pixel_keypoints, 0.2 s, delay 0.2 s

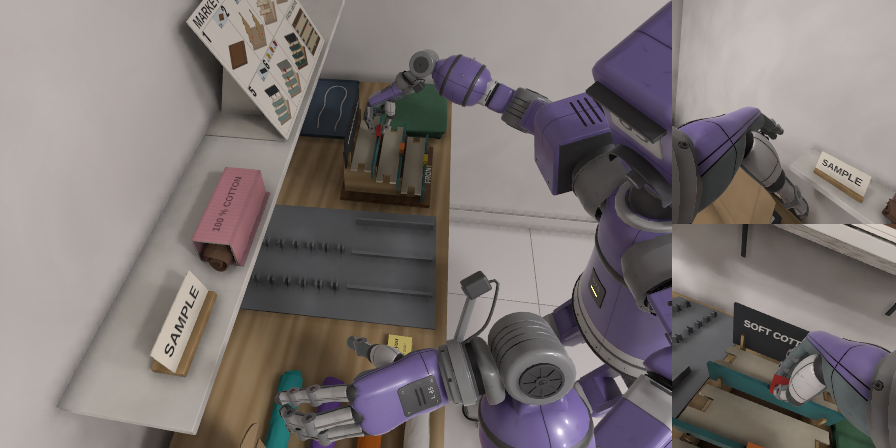R 124 -276 1313, -2 80 60, -97 -16 17, 8, tips 15 35 124, 24 57 125, 7 58 125, -10 43 56. L -14 170 519, -70 6 71, 65 -37 67, 96, tips 15 12 123, 21 -106 124, 4 -106 125, -13 -107 122. Base. Camera 1026, -5 -63 -77

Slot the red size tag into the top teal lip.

R544301506544361506538361505t502517494i498491497m499493497r500500500 L571750500 B500500500
